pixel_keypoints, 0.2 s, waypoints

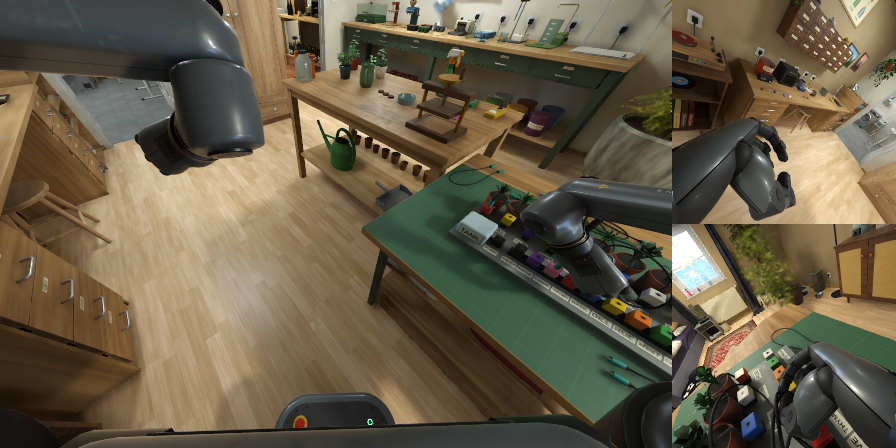R 596 124 477, 84 29 46, -4 87 -49, 0, tips 16 37 107, 24 50 109, 6 45 66, -13 42 59. L -254 -150 386, -21 -39 90, 90 -43 3, 5, tips 17 -31 108, 25 -61 109, 6 -44 75, -13 -40 66. Base. Head -1 47. Camera 527, 0 -68 -74

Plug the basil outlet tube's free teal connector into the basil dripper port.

R765570490t502504498i500496497m500500499r500500501 L316375499357366499347373500t500500500i501500500m500500500r500500500 B500500500
